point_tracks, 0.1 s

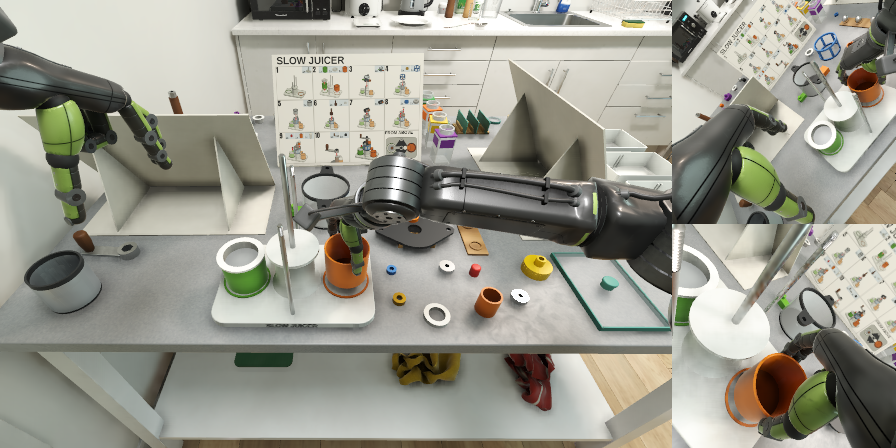R 19 45 581, 1 75 66, -35 -62 71, 72, tips 15 3 125, 24 90 125, 6 90 125, -10 43 56, -22 42 51. L -224 -46 348, 0 75 66, -34 62 -71, 95, tips 15 9 124, 23 -98 127, 7 -104 126, -10 -40 66, -21 -39 60. Base. Head 0 41. Camera 1336, 0 -75 -66
0: (346.4, 193.5, 0.502)
1: (356.2, 267.6, 0.548)
2: (336.6, 232.1, 0.614)
3: (0.015, 0.003, 0.125)
4: (0.024, 0.090, 0.125)
5: (0.006, 0.090, 0.125)
6: (-0.010, 0.043, 0.056)
7: (-0.022, 0.042, 0.051)
10: (59.1, 54.5, 0.269)
11: (71.2, 211.4, 0.307)
12: (160.5, 153.2, 0.389)
13: (0.015, 0.009, 0.124)
14: (0.023, -0.098, 0.127)
15: (0.007, -0.104, 0.126)
16: (-0.010, -0.040, 0.066)
17: (-0.021, -0.039, 0.060)
base: (0.000, 0.000, 0.000)
head: (0.000, 0.719)

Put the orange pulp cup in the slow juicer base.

0: (345.6, 198.7, 0.508)
1: (354.3, 268.3, 0.560)
2: (337.9, 238.3, 0.615)
3: (0.015, 0.017, 0.125)
4: (0.023, 0.082, 0.125)
5: (0.006, 0.084, 0.124)
7: (-0.021, 0.041, 0.051)
10: (59.3, 54.5, 0.269)
11: (71.0, 211.5, 0.307)
12: (160.7, 153.1, 0.389)
13: (0.015, 0.009, 0.125)
14: (0.024, -0.102, 0.126)
